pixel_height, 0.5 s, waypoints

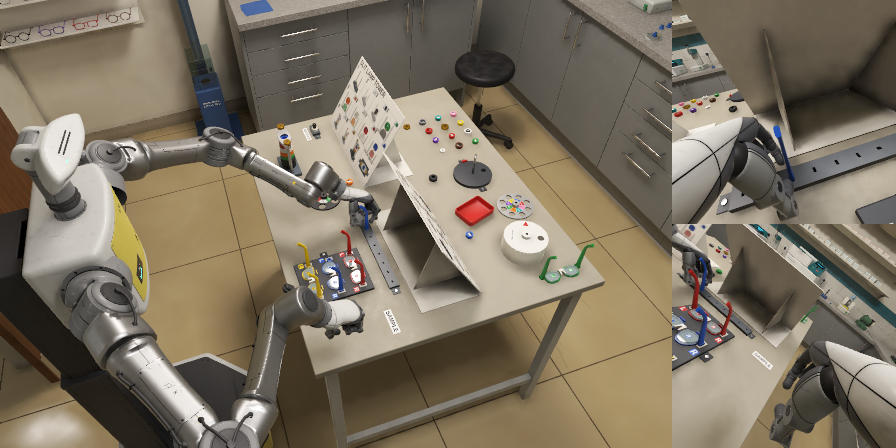R -53 1148 677, 0 100 0, 91 0 42, 12, tips 16 31 122, 18 71 123, 7 46 80, -11 43 71. L 15 1271 1144, 14 92 -35, -93 0 -37, 12, tips 16 -31 122, 18 -71 123, 7 -47 80, -11 -43 72. Base. Camera 1298, -5 74 67, 100 7 0

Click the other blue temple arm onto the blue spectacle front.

R344329151500500500501t500501500i500500500m500500500r500500500 L365225027501501500499t500497500i500502501m500501499r500500499 B500500500
